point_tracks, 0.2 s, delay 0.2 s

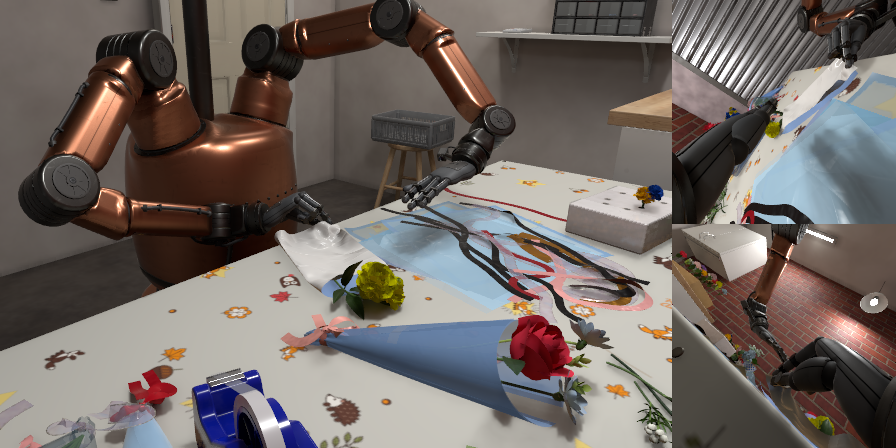R -18 -2 1060, 88 48 -2, 43 -81 -40, 0, tips 11 36 105, 14 43 105, 6 37 57, -8 35 51. L 172 -13 1008, -25 97 9, 65 10 76, 23, tips 46 -87 62, 22 -120 81, 4 -126 89, -15 -121 82. Camera 1148, 1 -94 -35
0: (270.0, 191.9, 1.062)
1: (323.3, 226.3, 1.064)
2: (327.8, 217.7, 1.056)
3: (0.011, 0.036, 0.105)
4: (0.014, 0.043, 0.105)
5: (0.006, 0.037, 0.057)
6: (-0.008, 0.035, 0.051)
10: (447.9, 150.9, 0.997)
11: (436.6, 217.2, 1.024)
12: (424.1, 214.6, 0.991)
13: (0.046, -0.087, 0.062)
14: (0.022, -0.120, 0.081)
15: (0.004, -0.126, 0.089)
16: (-0.015, -0.121, 0.082)

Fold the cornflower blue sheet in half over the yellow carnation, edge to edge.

0: (270.1, 191.9, 1.062)
1: (323.3, 226.3, 1.064)
2: (327.8, 217.7, 1.056)
3: (0.013, 0.046, 0.103)
4: (0.015, 0.035, 0.102)
5: (0.005, 0.037, 0.058)
10: (451.6, 150.7, 0.999)
11: (438.3, 217.0, 1.021)
12: (426.7, 213.2, 0.987)
14: (0.023, -0.120, 0.081)
15: (0.004, -0.129, 0.086)
16: (-0.015, -0.121, 0.083)
